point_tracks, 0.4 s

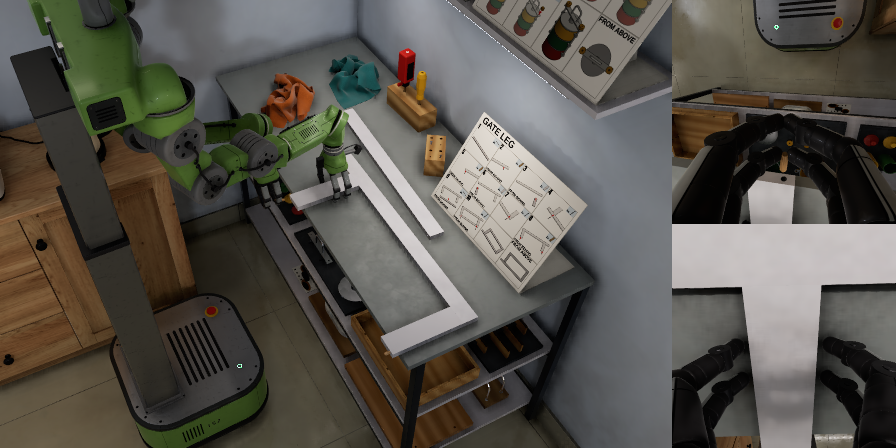R -7 -112 2088, 1 69 73, 45 65 -62, 73, tips 19 -44 147, 18 44 146, -18 44 146, -18 -44 146. L -194 -66 2029, 10 78 62, -44 -52 73, 0, tips 19 5 146, 18 -7 146, -18 -8 147, -18 11 147. Base. Camera 1463, -1 -68 -73
0: (332.4, 156.5, 2.001)
1: (326.2, 177.1, 2.117)
2: (339.7, 195.8, 2.060)
3: (0.019, -0.044, 0.147)
4: (0.018, 0.044, 0.146)
5: (-0.018, 0.044, 0.146)
6: (-0.018, -0.044, 0.146)
10: (262.5, 167.0, 1.955)
11: (268.1, 198.9, 2.037)
12: (270.6, 202.3, 2.022)
13: (0.019, 0.005, 0.146)
14: (0.018, -0.007, 0.146)
15: (-0.018, -0.008, 0.147)
16: (-0.018, 0.011, 0.147)
base: (0.000, 0.000, 0.000)

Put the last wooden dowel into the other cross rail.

0: (332.4, 156.6, 2.001)
1: (328.6, 180.4, 2.106)
2: (337.2, 192.4, 2.070)
3: (0.019, -0.005, 0.135)
4: (0.018, -0.008, 0.127)
5: (-0.018, -0.008, 0.127)
6: (-0.018, 0.008, 0.126)
10: (263.1, 168.7, 1.961)
11: (268.8, 200.4, 2.042)
12: (271.3, 203.8, 2.028)
13: (0.019, 0.002, 0.145)
14: (0.018, 0.000, 0.143)
15: (-0.018, 0.001, 0.143)
16: (-0.018, 0.002, 0.144)
